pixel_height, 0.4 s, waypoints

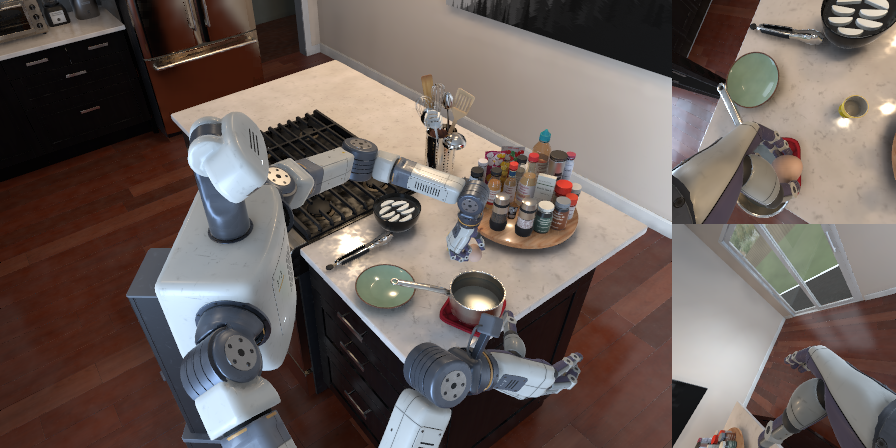R 284 693 523, 50 26 83, 78 29 -56, 96, tips 15 -12 123, 21 106 124, 4 106 125, -13 107 122, -28 104 102. L 330 1048 1107, 58 81 7, 82 -58 -1, 36, tips 15 -19 125, 24 -68 126, 6 -73 126, -10 -42 58, -21 -41 52. Base. Camera 1192, -4 64 77, 100 6 0

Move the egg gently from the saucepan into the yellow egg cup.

R540338499 L465236158535533484485t501493499i499504499m500503499r500500500l500500500 B500500500
